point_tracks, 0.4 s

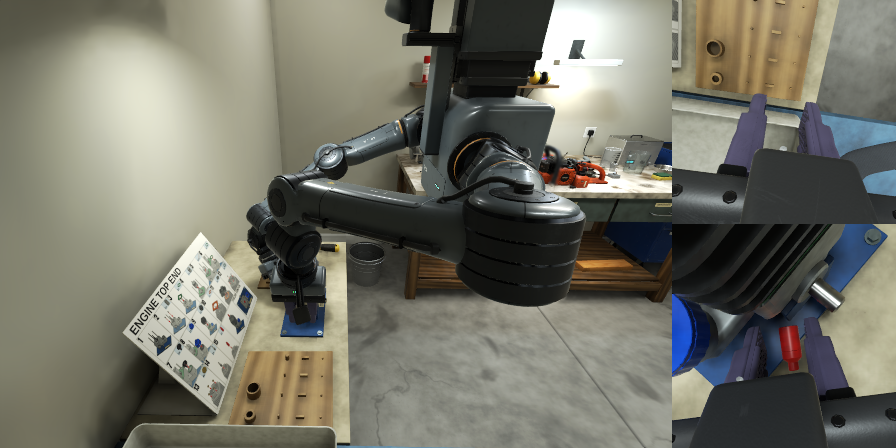R -160 228 1115, 43 90 4, -66 34 -66, 34. L -66 180 670, 0 74 68, 100 2 -2, 30. Base. Camera 772, 0 -89 -46
0: (271.3, 258.9, 1.110)
1: (293.0, 287.5, 1.133)
2: (280.7, 295.2, 1.097)
10: (297.2, 274.8, 0.589)
11: (314.3, 312.9, 0.669)
12: (289.5, 312.4, 0.670)
base: (0.000, 0.000, 0.000)

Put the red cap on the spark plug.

0: (271.3, 259.9, 1.112)
1: (292.9, 288.5, 1.134)
2: (280.5, 296.2, 1.098)
10: (297.2, 275.1, 0.588)
11: (314.4, 313.0, 0.669)
12: (289.5, 312.7, 0.670)
